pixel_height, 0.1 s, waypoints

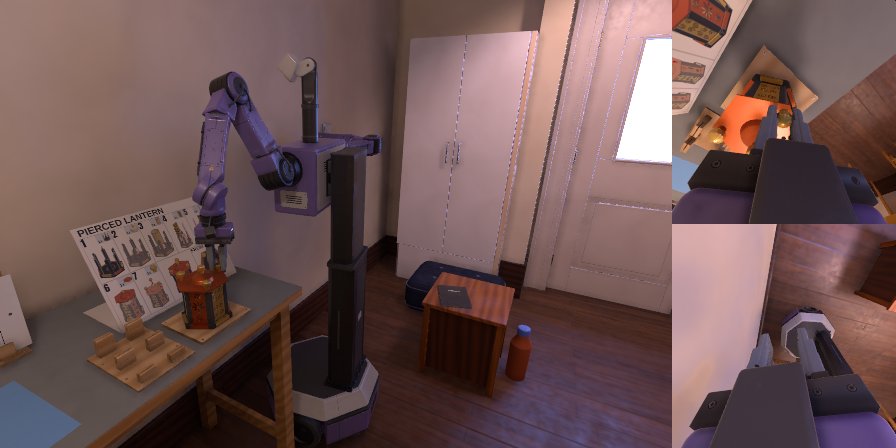R -134 435 1996, 0 100 0, 100 0 -8, 36. L -331 462 955, 0 100 0, 100 0 3, 20. Base. Camera 607, 0 33 94, 100 -1 0

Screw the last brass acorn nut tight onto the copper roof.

R310177172499500500500 L217264145500442500509 B500500500
